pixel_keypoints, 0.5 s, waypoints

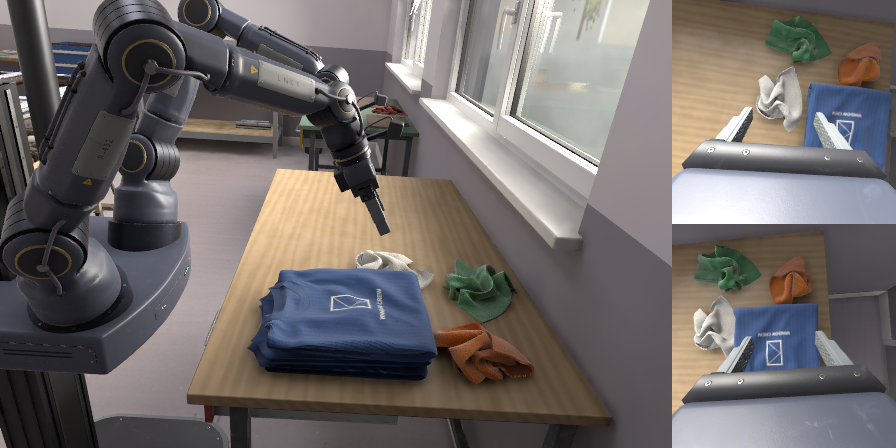R 82 -14 859, 41 83 38, 1 41 -91, 89. L 80 -123 1097, 41 83 38, 1 41 -91, 89. Base. Camera 1421, 7 -91 -41

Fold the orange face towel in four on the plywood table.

R520401507541470506547505507 L514354506535433506532412505 B548581509
